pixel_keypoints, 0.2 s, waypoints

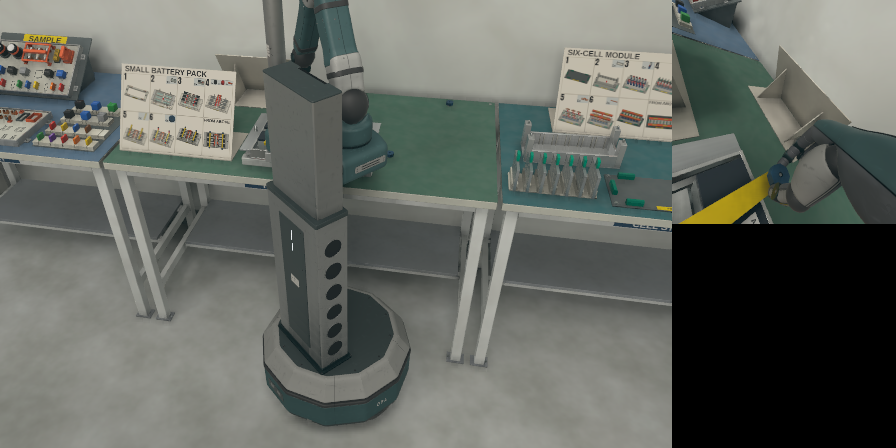R -170 -448 2116, -7 79 60, -30 -59 75, 11, tips 11 29 124, 16 65 125, 7 45 63. Base. Camera 1947, -1 -78 -63

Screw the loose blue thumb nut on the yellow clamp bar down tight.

R454266501453315502452312499t513530488i504473488m500500500 B500500500
